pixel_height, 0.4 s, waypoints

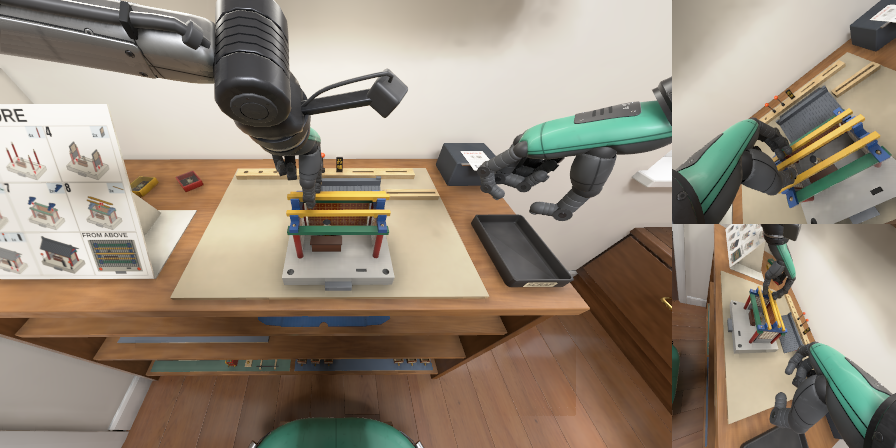R 236 202 221, -1 100 0, -77 -1 64, 17, tips 17 25 107, 17 70 108, 6 44 74, -10 40 66, -21 39 59. L -41 235 289, 2 100 -3, 2 -3 -100, 20, tips 15 -29 125, 23 -64 125, 7 -65 125, -10 -41 65, -22 -40 59. Base. Head 0 33. Camera 390, 0 73 68, 100 0 0

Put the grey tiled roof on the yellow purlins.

R512205187500500500501t500500500i500500500m500500500r500500500l500500500 L316170181500500500510t500505500i500495500m500495500r500500500l500500499 B500500500 E500500
